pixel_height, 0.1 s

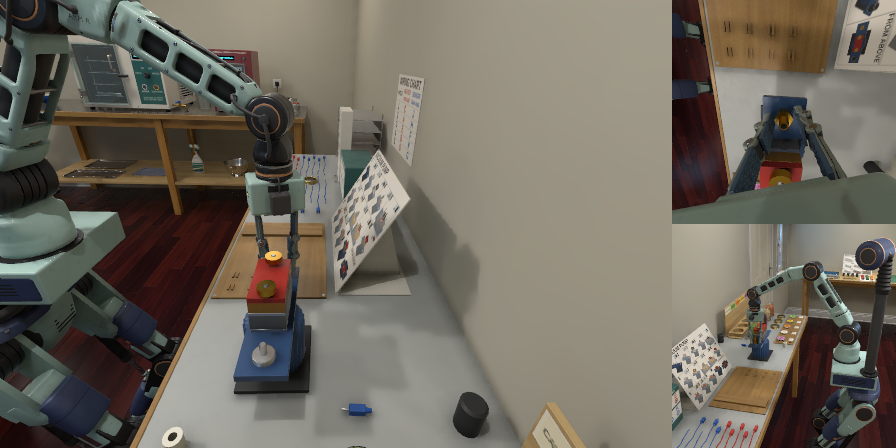R -102 362 512, 0 100 -1, 93 1 36, 36. Base. Camera 514, 2 47 88, 100 -3 0

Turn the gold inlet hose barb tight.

R278262151501447500500 B500500500
